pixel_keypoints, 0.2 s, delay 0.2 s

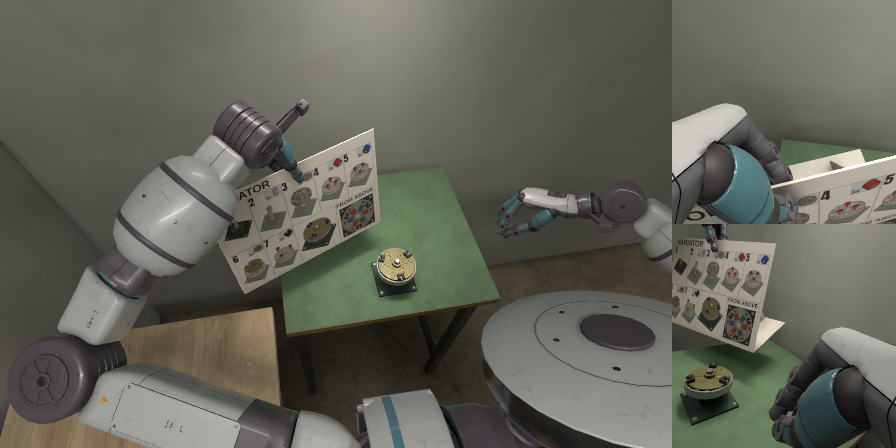R 434 15 1025, -48 62 62, -70 -70 16, 0, tips 20 51 152, 30 65 155, 5 64 154. L -92 -111 885, 45 47 76, 57 50 -65, 0, tips 22 -48 153, 30 -66 155, 5 -69 154. Base. Camera 1029, 0 -58 -81

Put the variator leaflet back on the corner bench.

R705461501671511501665503501t501502500i500498500m501499499 L471353575498412556494404562t503490497i500507497m500503499 B500500500
